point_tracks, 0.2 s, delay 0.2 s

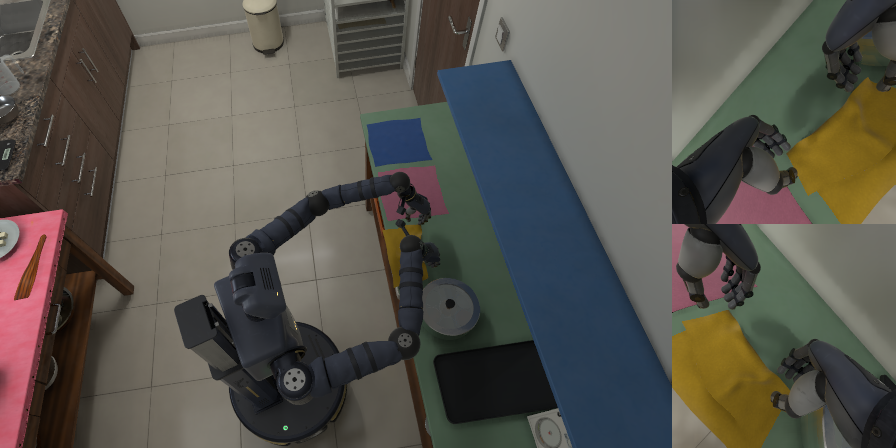R 312 131 1672, -11 52 85, 91 -28 29, 27, tips 15 26 124, 21 68 126, 4 68 125, -12 68 122, -28 70 109. L 304 -14 1757, -10 52 85, -98 -18 -1, 27, tips 15 -26 124, 21 -68 126, 4 -68 125, -12 -68 121, -28 -70 109. Base. Camera 2378, -6 -50 -86
0: (429.3, 242.9, 1.570)
1: (414.4, 260.6, 1.665)
2: (425.6, 256.7, 1.679)
3: (0.015, 0.026, 0.124)
4: (0.021, 0.068, 0.126)
5: (0.004, 0.068, 0.125)
6: (-0.012, 0.068, 0.122)
7: (-0.028, 0.070, 0.109)
10: (422.1, 202.0, 1.655)
11: (407.9, 218.3, 1.757)
12: (419.8, 220.5, 1.757)
13: (0.015, -0.026, 0.124)
14: (0.021, -0.068, 0.126)
15: (0.004, -0.068, 0.125)
16: (-0.012, -0.068, 0.121)
17: (-0.028, -0.070, 0.109)
base: (0.000, 0.000, 0.000)

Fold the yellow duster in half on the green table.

0: (422.4, 246.1, 1.574)
1: (411.3, 263.5, 1.673)
2: (422.8, 259.1, 1.682)
4: (0.021, 0.069, 0.125)
7: (-0.027, 0.070, 0.110)
10: (417.6, 203.1, 1.665)
11: (406.8, 219.5, 1.769)
12: (419.1, 220.9, 1.766)
13: (0.015, -0.025, 0.124)
14: (0.021, -0.068, 0.125)
17: (-0.027, -0.070, 0.109)
